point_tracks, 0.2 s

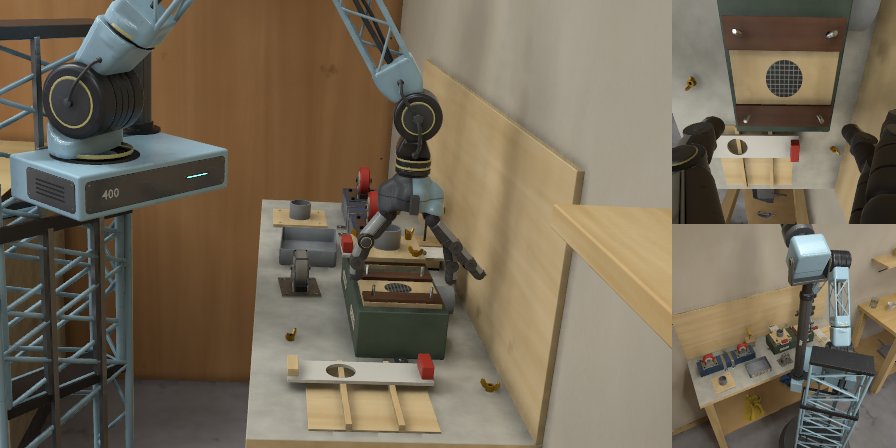R 121 82 1500, -5 95 29, 100 4 4, 144, tips 0 -84 176, 30 119 162, 0 83 179, -30 125 156. Camera 672, 6 -95 -30
0: (409.0, 204.1, 1.465)
1: (357.2, 267.6, 1.496)
2: (449.7, 271.6, 1.503)
3: (0.000, -0.084, 0.176)
4: (0.030, 0.119, 0.162)
5: (0.000, 0.083, 0.179)
6: (-0.030, 0.125, 0.156)

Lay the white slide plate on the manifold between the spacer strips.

0: (412.0, 192.9, 1.450)
1: (365.5, 254.7, 1.498)
2: (449.1, 264.5, 1.470)
3: (0.000, -0.075, 0.175)
4: (0.030, 0.124, 0.157)
5: (0.000, 0.072, 0.178)
6: (-0.030, 0.125, 0.157)
